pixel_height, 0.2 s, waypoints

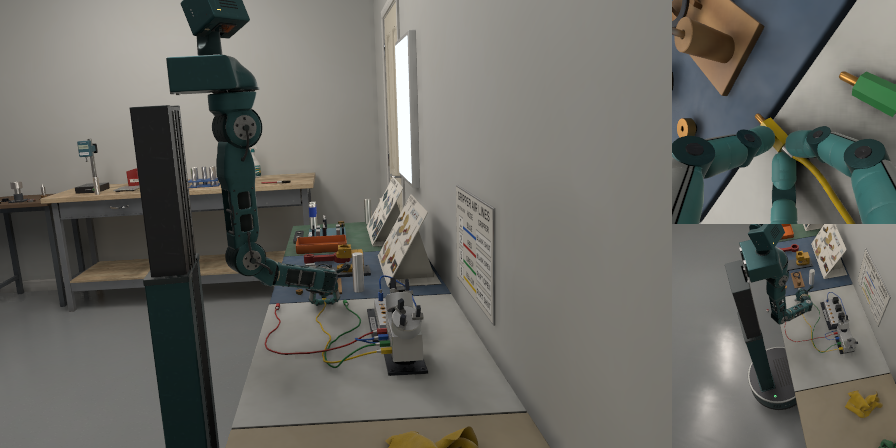R -75 629 1814, -4 77 64, 6 64 -76, 9, tips 0 -17 152, 9 5 150, -9 5 150. Base. Camera 646, -1 20 98, 100 6 0

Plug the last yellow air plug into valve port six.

R323296028500500500491t500500500i487492492m512492492 B500500500
